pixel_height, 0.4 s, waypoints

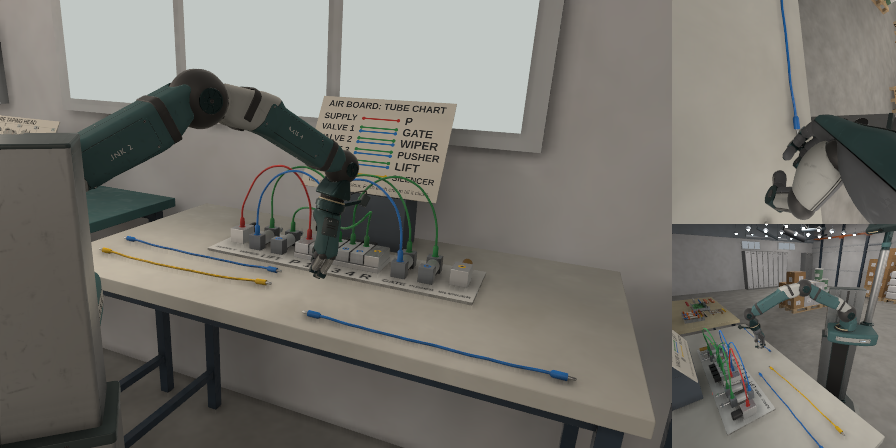R -34 431 1076, -36 84 41, 6 45 -89, 9, tips 17 30 106, 18 64 108, 7 43 74. Base. Camera 502, 1 29 96, 100 -4 0

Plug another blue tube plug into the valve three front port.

R313267071500499500501t500499500i500500500m500500500 B527498394
